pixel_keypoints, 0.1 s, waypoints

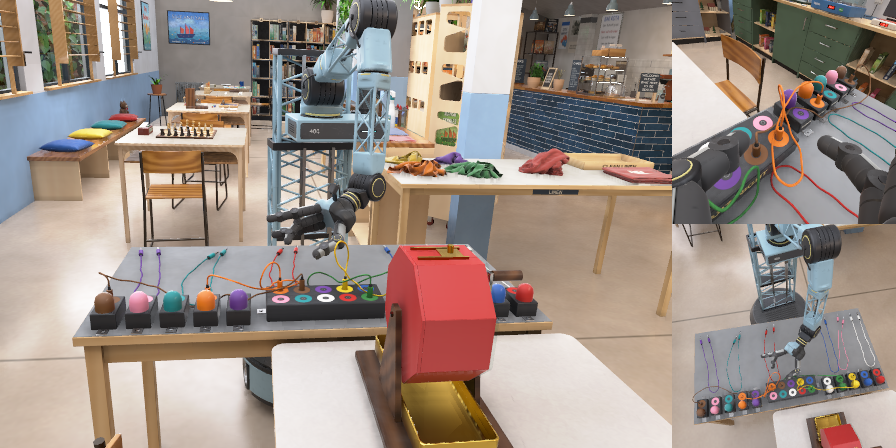R -81 54 1356, -61 58 -53, -78 -32 54, 75, tips 0 -50 176, 30 123 158, 0 48 178, -30 125 157. Base. Camera 614, 4 -95 -31

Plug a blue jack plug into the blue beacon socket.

R500471518495529527463511521t500500500i500502499m500500500r500500500 B500500500
